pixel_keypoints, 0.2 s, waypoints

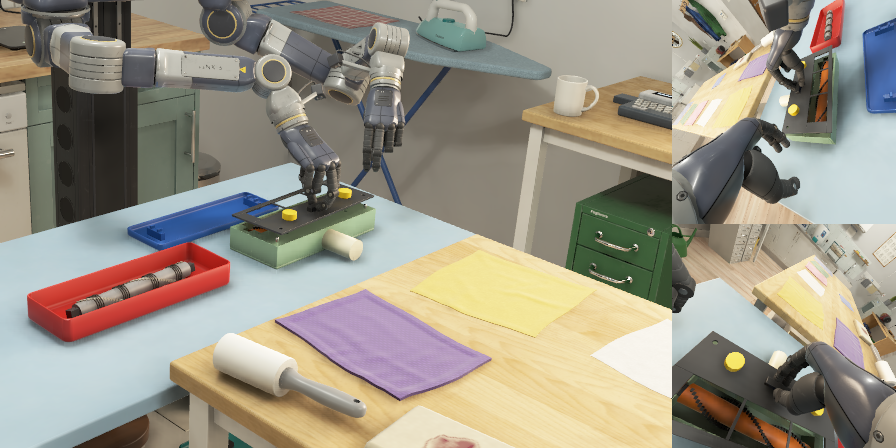R -32 -41 1875, -5 92 38, 76 29 -59, 7, tips 15 35 124, 24 57 126, 7 58 125, -10 42 56, -22 41 51. L 70 -125 2029, -7 92 38, 4 -38 92, 46, tips 15 -16 124, 24 -77 126, 6 -77 125, -10 -40 66, -21 -39 59. Base. Camera 768, 7 -92 -38

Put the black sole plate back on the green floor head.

R484375499477467499485472500t504519493i497488496m499492496r499500501l501499501 L539314500535395499534410501t500500500i500500501m500500500r500500500l500500500 B500500500
